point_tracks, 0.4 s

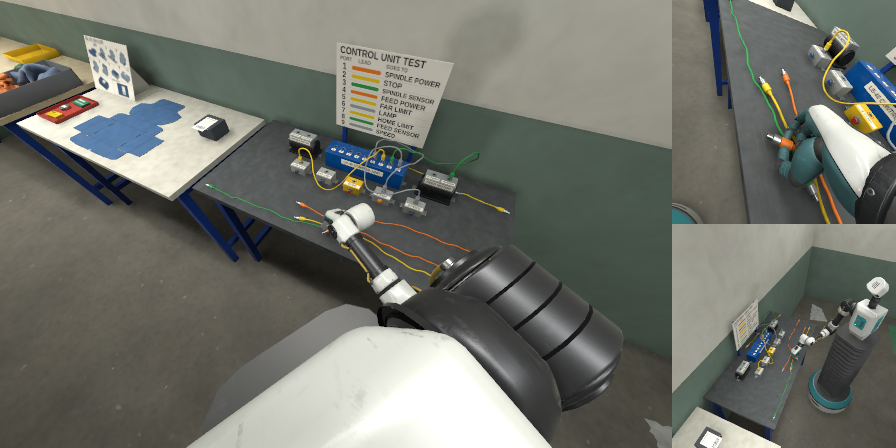R -23 31 855, -18 63 75, -42 -74 53, 1, tips 17 36 105, 18 59 108, 6 45 63, -10 42 56, -22 41 51. Base. Head -33 55. Camera 730, 0 -57 -82
0: (334.7, 209.7, 0.765)
1: (330.2, 233.2, 0.850)
2: (328.0, 229.0, 0.861)
3: (0.017, 0.036, 0.105)
4: (0.018, 0.059, 0.108)
5: (0.006, 0.045, 0.063)
6: (-0.010, 0.042, 0.056)
7: (-0.022, 0.041, 0.051)
base: (0.000, 0.000, 0.000)
head: (-0.576, 0.959)

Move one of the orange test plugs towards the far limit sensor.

0: (334.3, 200.2, 0.762)
1: (328.8, 223.8, 0.849)
2: (327.7, 219.7, 0.860)
3: (0.021, 0.058, 0.091)
4: (0.024, 0.036, 0.092)
5: (0.006, 0.044, 0.063)
6: (-0.011, 0.042, 0.057)
7: (-0.021, 0.041, 0.051)
